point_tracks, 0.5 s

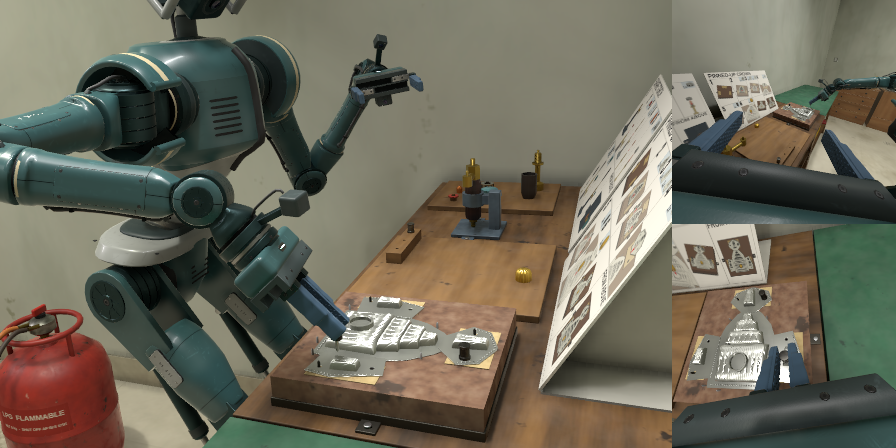R -1 115 777, 72 69 10, -18 32 -93, 12. L 110 -267 1349, 14 36 -92, -97 22 -6, 110. Base. Camera 448, -7 -95 -31
0: (259.1, 251.2, 0.766)
1: (336.6, 316.1, 0.792)
2: (331.4, 328.8, 0.762)
10: (377.7, 80.8, 1.460)
11: (358.0, 97.3, 1.346)
12: (420.5, 84.1, 1.353)
base: (0.000, 0.000, 0.000)

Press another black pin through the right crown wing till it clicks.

0: (292.2, 264.1, 0.761)
1: (369.0, 330.7, 0.782)
2: (366.4, 339.2, 0.763)
10: (377.8, 80.8, 1.460)
11: (358.1, 97.4, 1.346)
12: (420.6, 84.2, 1.353)
